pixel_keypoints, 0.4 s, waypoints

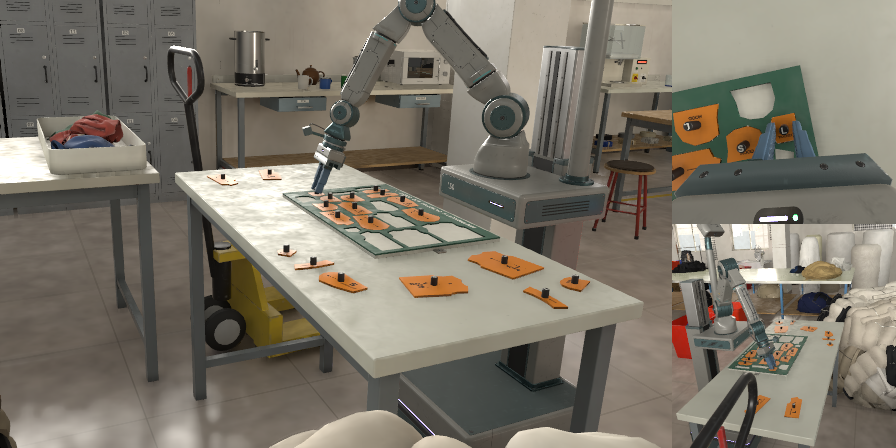R -53 -106 1934, -35 92 17, -33 -30 90, 24. Base. Camera 1329, 4 -95 -30

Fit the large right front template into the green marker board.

R492372503481434501475427505 B500500500
